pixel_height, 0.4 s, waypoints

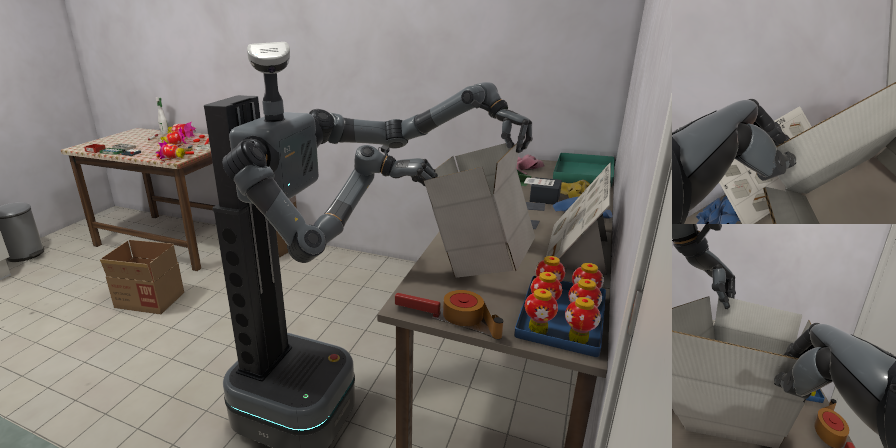R 276 528 1475, 68 73 6, 62 -53 -58, 0, tips 16 37 123, 24 51 124, 6 52 125, -13 54 122. L 555 447 1536, 5 93 -35, -80 25 54, 0, tips 18 -31 123, 23 -46 123, 6 -45 122, -12 -45 119. Base. Camera 820, -2 40 91, 100 5 0

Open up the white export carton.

R434179319520516522500t505525489i499488494m500489493r501493497 L527157336503504503500t501478492i499518490m500505497r500499501 B500500500
